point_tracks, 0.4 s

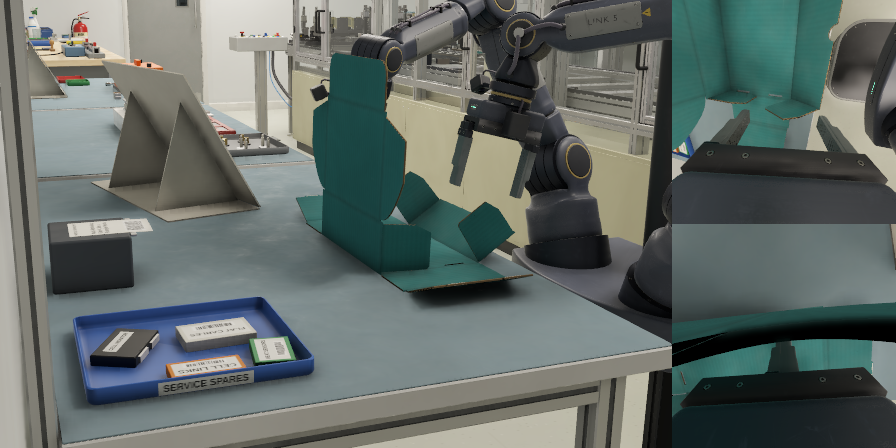R 21 -68 1522, -22 96 16, -34 -23 91, 0. L 229 -61 1337, -23 96 16, 91 16 38, 98. Base. Camera 397, 0 -97 -25
0: (362.6, 115.5, 1.503)
1: (349.2, 184.8, 1.513)
2: (345.1, 182.6, 1.531)
10: (507.3, 105.1, 1.318)
11: (518.5, 189.4, 1.359)
12: (452.9, 175.7, 1.315)
base: (0.000, 0.000, 0.000)

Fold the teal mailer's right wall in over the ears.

0: (362.1, 119.7, 1.504)
1: (349.2, 189.1, 1.515)
2: (345.1, 186.8, 1.533)
10: (511.9, 127.9, 1.324)
11: (523.4, 211.0, 1.366)
12: (458.2, 198.6, 1.321)
